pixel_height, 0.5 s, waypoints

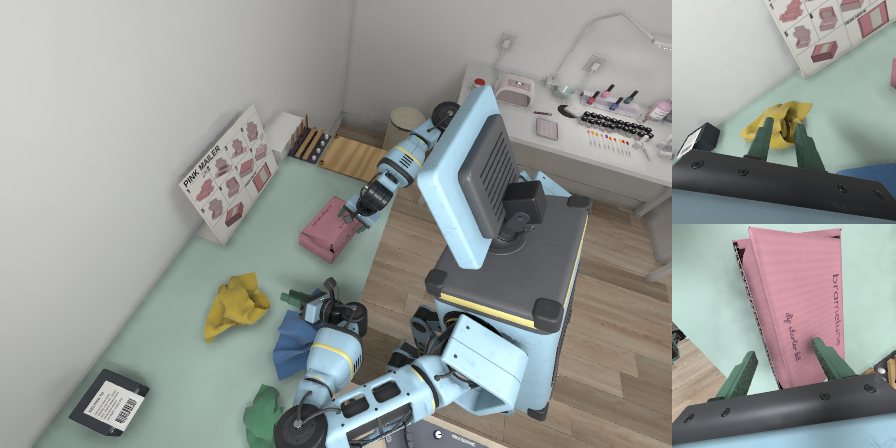R 122 938 654, -27 94 18, -79 -33 52, 77. L -65 899 362, -85 32 43, 52 66 54, 30. Base. Camera 1037, 6 82 56, 100 -8 0

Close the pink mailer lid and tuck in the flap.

R350224084482500472499 L250334139472506513500 B500500500
